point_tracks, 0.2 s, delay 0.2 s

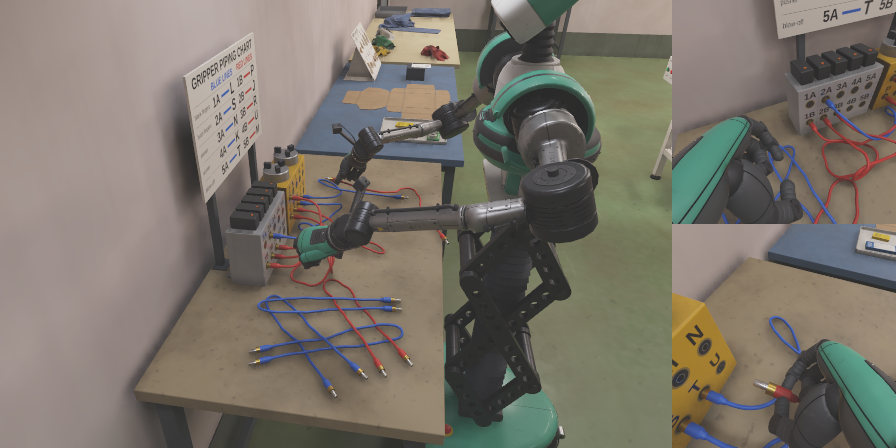R -1 -127 1592, -51 79 35, 12 -34 93, 2, tips 18 34 106, 18 57 108, 7 45 62, -10 43 56, -22 42 51. L -33 68 1103, 10 48 87, 98 11 -17, 13, tips 18 -27 106, 17 -67 108, 6 -43 74, -10 -40 66, -22 -39 59. Base. Camera 818, 0 -85 -53
0: (354.5, 151.2, 1.550)
1: (334.2, 183.8, 1.582)
2: (335.0, 182.0, 1.602)
3: (0.018, 0.034, 0.106)
4: (0.018, 0.057, 0.108)
5: (0.007, 0.045, 0.062)
6: (-0.010, 0.043, 0.056)
7: (-0.022, 0.042, 0.051)
10: (312.6, 228.1, 0.998)
11: (327.5, 255.0, 1.100)
12: (312.8, 253.2, 1.106)
13: (0.018, -0.027, 0.106)
14: (0.017, -0.067, 0.108)
15: (0.006, -0.043, 0.074)
16: (-0.010, -0.040, 0.066)
17: (-0.022, -0.039, 0.059)
base: (0.000, 0.000, 0.000)

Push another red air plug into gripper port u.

0: (338.2, 157.5, 1.580)
1: (318.0, 188.4, 1.617)
2: (319.5, 186.9, 1.635)
3: (0.021, 0.054, 0.094)
4: (0.023, 0.038, 0.094)
7: (-0.021, 0.042, 0.051)
10: (312.5, 228.2, 0.998)
11: (327.6, 255.0, 1.100)
12: (312.7, 253.2, 1.106)
